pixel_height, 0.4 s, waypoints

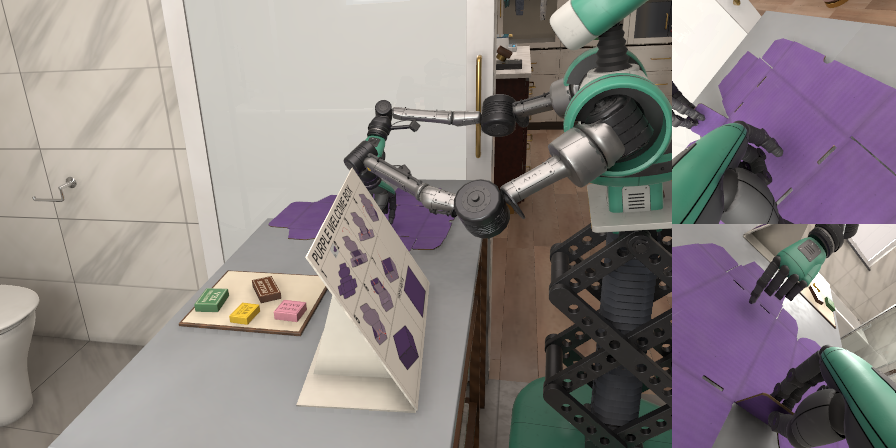R 61 587 1729, -15 98 -10, -33 -14 -93, 2, tips 15 36 125, 24 54 126, 6 53 125, -10 40 66, -21 39 60. L 73 612 1481, -8 100 -5, -48 -8 -87, 54, tips 15 1 124, 15 -94 125, 6 -44 74, -10 -40 66, -21 -39 60. Base. Camera 645, -3 38 93, 100 8 0

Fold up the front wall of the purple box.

R372183059500500500498t504532485i497486492m499485492r500500497l500500497 L382224032t500501500i500500500m500500500r500499500l500500500 B500500500
